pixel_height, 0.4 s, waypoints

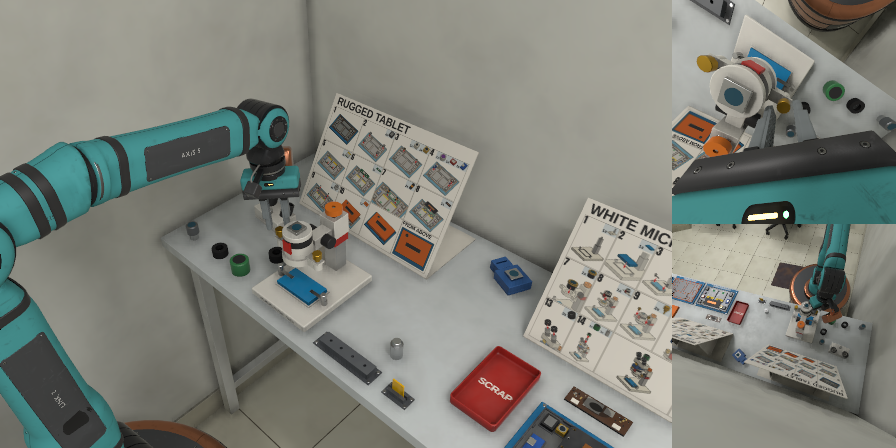R -143 761 971, 6 100 -6, -100 6 3, 25. Base. Camera 934, -2 62 78, 100 3 0

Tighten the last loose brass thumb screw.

R278223167494394505500 B500500500
